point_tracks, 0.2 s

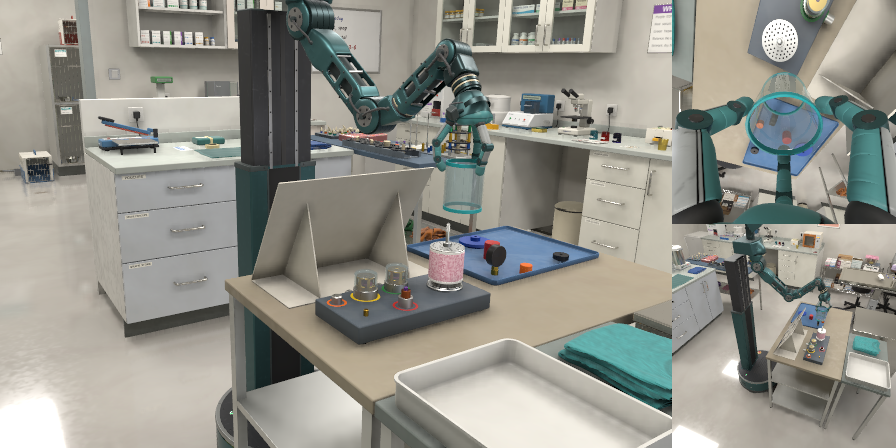R 284 -129 1312, -1 96 27, -44 -25 86, 80, tips 0 -48 152, 42 24 152, -42 24 152. Base. Camera 508, 1 -97 -26
0: (468.4, 108.9, 1.280)
1: (479.2, 168.2, 1.269)
2: (450.6, 160.8, 1.355)
3: (0.000, -0.048, 0.152)
4: (0.042, 0.024, 0.152)
5: (-0.042, 0.024, 0.152)
base: (0.000, 0.000, 0.000)

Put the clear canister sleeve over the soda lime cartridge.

0: (461.8, 102.0, 1.237)
1: (469.5, 162.8, 1.230)
2: (447.3, 156.7, 1.306)
3: (0.000, -0.040, 0.151)
4: (0.033, 0.019, 0.151)
5: (-0.032, 0.018, 0.151)
